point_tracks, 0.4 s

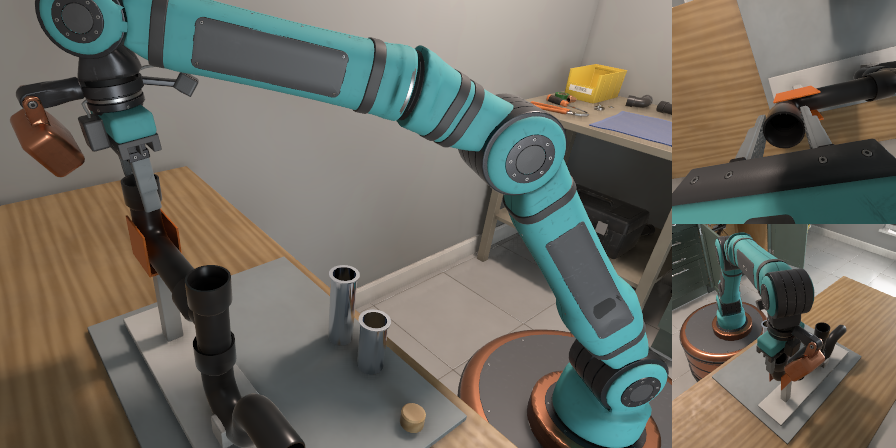R -254 -41 637, 5 84 54, 60 41 -69, 46. Camera 529, 4 -87 -50
0: (116.7, 103.9, 0.572)
1: (135.3, 183.6, 0.660)
2: (151.5, 201.7, 0.614)

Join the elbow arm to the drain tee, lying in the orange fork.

0: (116.3, 105.0, 0.571)
1: (132.3, 181.4, 0.667)
2: (154.8, 206.8, 0.604)
